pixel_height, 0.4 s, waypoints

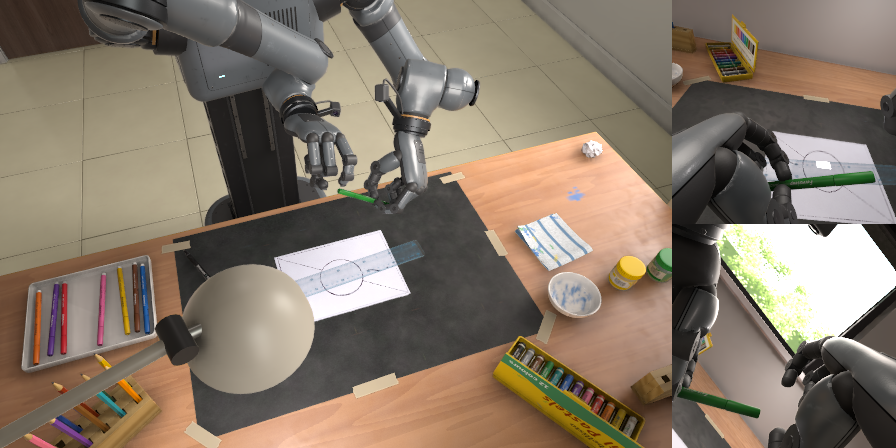R -14 582 530, 10 63 -77, 41 -73 -55, 26, tips 17 17 108, 27 75 109, 6 44 75, -13 41 66. L 61 653 555, -65 72 -26, -56 -22 80, 0, tips 17 -35 107, 24 -53 109, 6 -45 63, -14 -43 56. Camera 741, -1 79 62, 100 1 0

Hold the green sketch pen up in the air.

R331188157500500500501t500500500i499501501m500500500r500500500 L372204089499499503500t503494497i500507495m500500500r500500500
